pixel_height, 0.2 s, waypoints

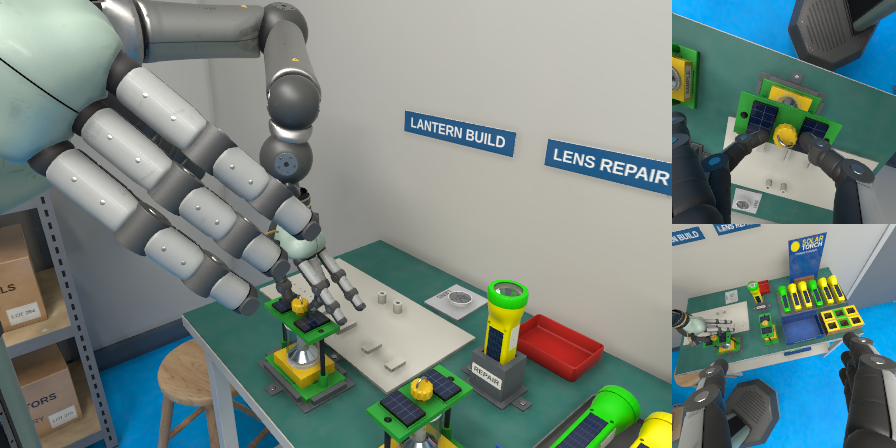R -74 103 272, 58 73 35, 48 3 -88, 126, tips 0 -75 145, 23 74 147, 0 74 147, -23 74 147. L -68 431 678, 4 100 -3, -78 5 62, 35, tips 0 27 145, 23 -102 129, 0 -26 146, -23 -103 129. Base. Camera 587, -1 41 91, 100 2 0

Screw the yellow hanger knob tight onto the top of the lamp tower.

R214199484500500500500 L299298156500452500499t500501500i500501501m500499500r500500500 B500500499
